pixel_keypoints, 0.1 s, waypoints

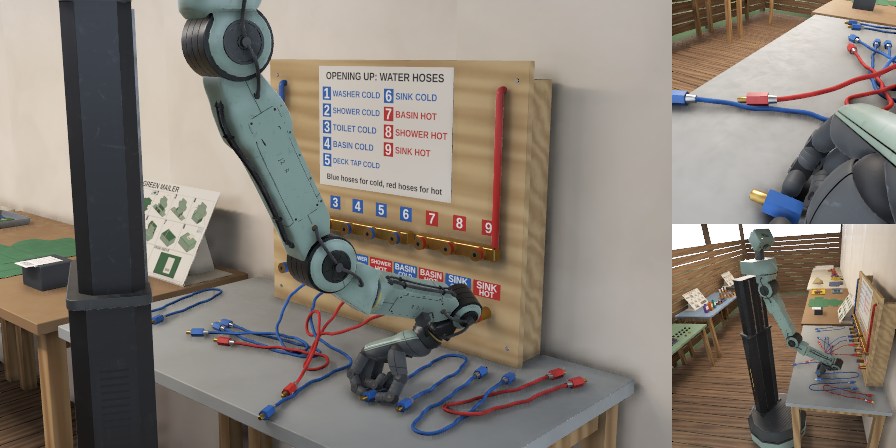R 67 352 1692, -31 93 -20, -77 -13 63, 10, tips 23 34 129, 24 75 130, 8 53 89, -14 49 80. Base. Camera 683, -1 -98 -20

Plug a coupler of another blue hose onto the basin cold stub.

R550676500540766499525759501t500497500i500495500m500500500r500500500 B500500500
